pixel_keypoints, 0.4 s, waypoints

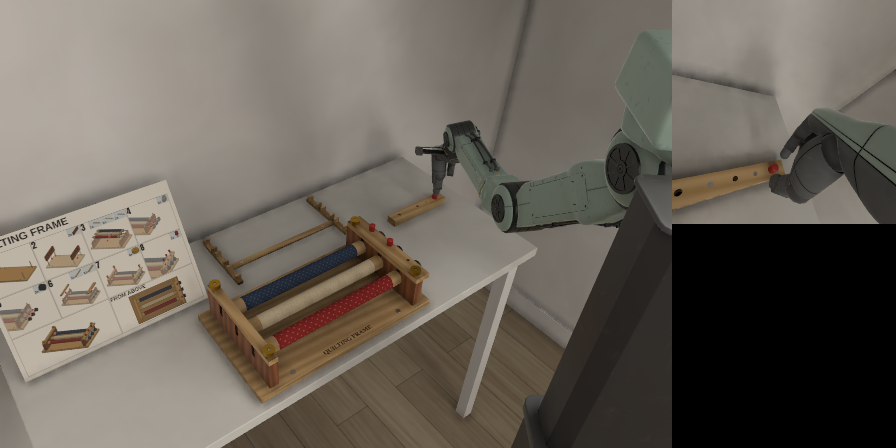R 290 -116 1696, -4 78 62, 7 -62 78, 16, tips 20 32 149, 20 81 150, 8 53 89, -13 49 80. Base. Camera 1871, 4 -77 -63

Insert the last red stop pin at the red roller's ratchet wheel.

R607384506600440509600433505t500500500i500500500m500499500r500500500
